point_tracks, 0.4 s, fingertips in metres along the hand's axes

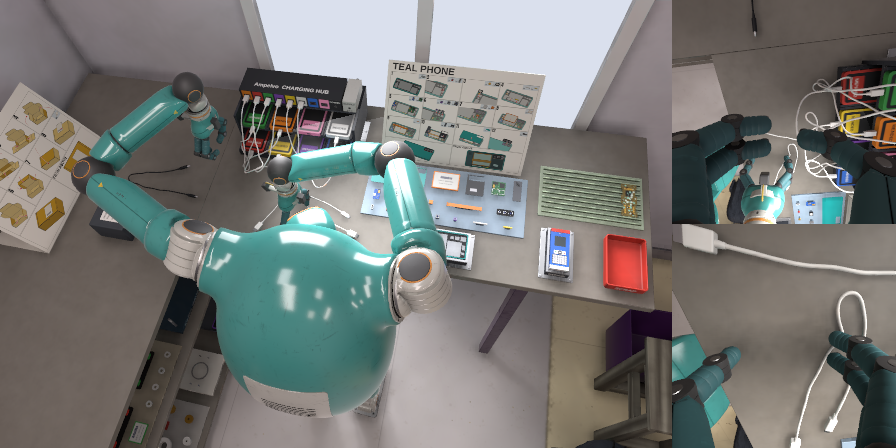R -117 -26 1529, 9 47 88, 38 -83 40, 85, tips 0 -51 146, 12 50 147, -12 50 147. L -325 -208 1427, 9 47 88, 38 -83 41, 21, tips 0 20 129, 12 -19 130, -12 -19 130. Base. Camera 1348, -9 -47 -88
0: (287.9, 192.9, 1.423)
1: (287.5, 229.2, 1.508)
2: (302.2, 199.7, 1.550)
3 thumb: (0.000, -0.051, 0.146)
4 index: (0.012, 0.050, 0.147)
5 middle: (-0.012, 0.050, 0.147)
10: (202.4, 118.4, 1.322)
11: (219.7, 141.0, 1.436)
12: (212.6, 152.7, 1.419)
13 thumb: (0.000, 0.020, 0.129)
14 index: (0.012, -0.019, 0.130)
15 middle: (-0.012, -0.019, 0.130)
base: (0.000, 0.000, 0.000)

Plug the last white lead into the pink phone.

0: (284.7, 183.2, 1.380)
1: (284.5, 221.0, 1.464)
2: (299.6, 191.1, 1.506)
3 thumb: (0.000, -0.051, 0.145)
10: (202.4, 118.4, 1.322)
11: (219.7, 140.9, 1.436)
12: (212.6, 152.7, 1.419)
13 thumb: (0.000, 0.020, 0.130)
15 middle: (-0.012, -0.019, 0.131)
